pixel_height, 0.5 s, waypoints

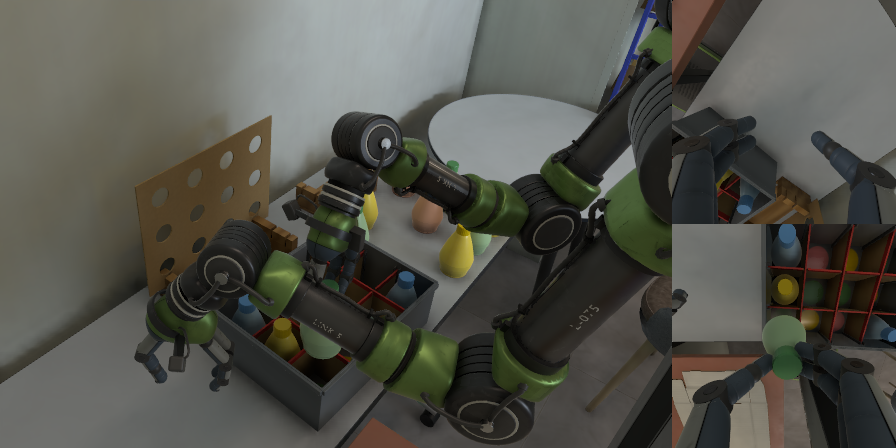R 38 632 647, 0 100 0, 51 0 86, 21, tips 0 -18 144, 12 20 146, -12 20 146. L -152 712 545, 0 100 0, -100 0 -2, 60, tips 0 39 146, 12 -38 147, -12 -38 146. Base. Camera 898, 5 62 79, 100 -8 0

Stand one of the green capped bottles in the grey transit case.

R321327191503500498485t500511496i500490497m500491497 L188374185500500500501t500500500i500501501m500500501 B500500500
